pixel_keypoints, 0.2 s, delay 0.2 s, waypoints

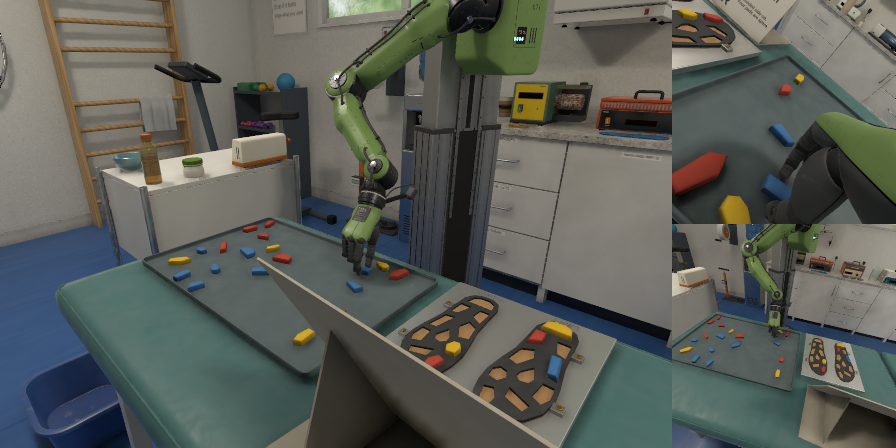R 63 97 940, 2 93 36, -56 31 -77, 15, tips 15 25 125, 15 68 125, 6 43 74, -10 40 66. Base. Camera 452, -2 -93 -36

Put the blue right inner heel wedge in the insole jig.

R527488500529558497523565503t500506500i500496501m501500499r500500500 B500500500
